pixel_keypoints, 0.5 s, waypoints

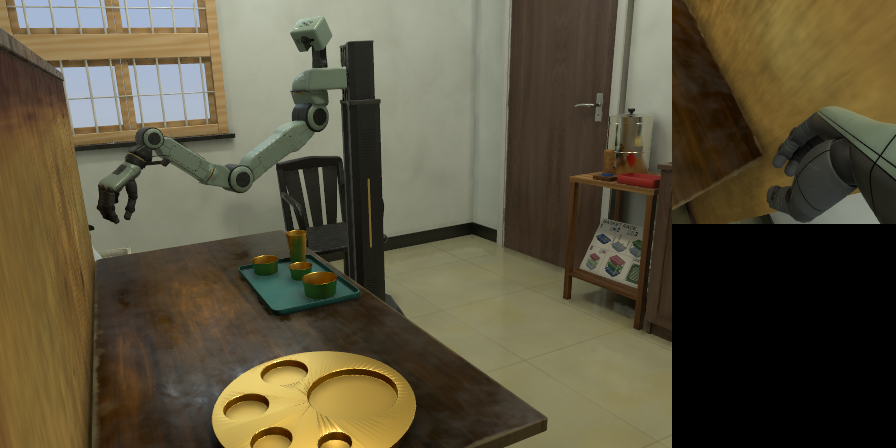R -668 -24 1605, -8 95 30, -60 19 -77, 24, tips 20 35 148, 31 77 150, 8 77 150, -13 48 79. Base. Camera 1185, -5 -97 -25

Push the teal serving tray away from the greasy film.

R319434420326493425314499414t500500500i500500500m500501500r500500500
